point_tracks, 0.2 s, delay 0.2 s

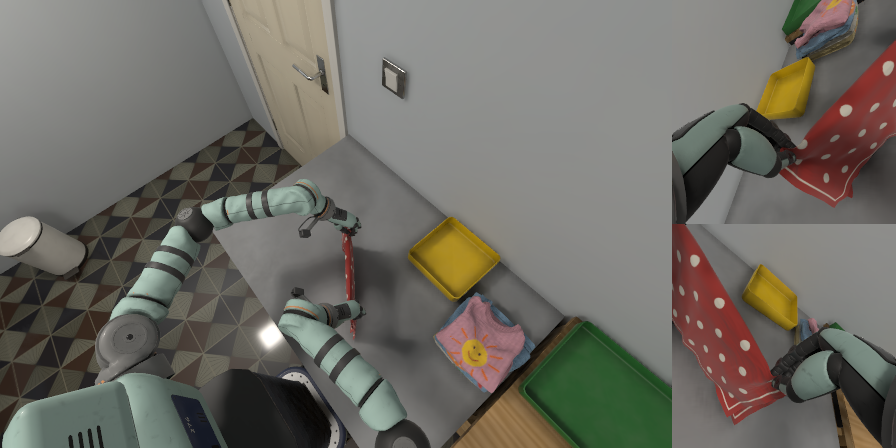R 38 234 821, 14 45 88, 94 -34 2, 0, tips 11 37 102, 18 43 104, 4 45 104. L 37 26 929, 13 46 88, -99 1 15, 0, tips 11 -38 102, 17 -46 105, 3 -45 104. Base. Camera 983, -11 -47 -88
0: (344.4, 303.1, 0.715)
1: (346.3, 315.4, 0.821)
2: (353.6, 312.7, 0.821)
3: (0.011, 0.037, 0.102)
4: (0.018, 0.043, 0.104)
5: (0.004, 0.045, 0.104)
10: (343.0, 211.4, 0.824)
11: (344.1, 231.9, 0.930)
12: (351.0, 231.8, 0.927)
13: (0.011, -0.038, 0.102)
14: (0.017, -0.046, 0.105)
15: (0.003, -0.045, 0.104)
base: (0.000, 0.000, 0.000)

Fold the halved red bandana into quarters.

0: (327.5, 300.8, 0.696)
1: (331.8, 313.9, 0.801)
2: (339.0, 310.5, 0.802)
3: (0.015, 0.058, 0.091)
4: (0.016, 0.029, 0.097)
5: (0.004, 0.039, 0.101)
10: (329.4, 207.0, 0.805)
11: (332.1, 228.5, 0.911)
12: (339.1, 228.5, 0.908)
13: (0.015, -0.057, 0.092)
14: (0.017, -0.029, 0.097)
15: (0.004, -0.039, 0.101)
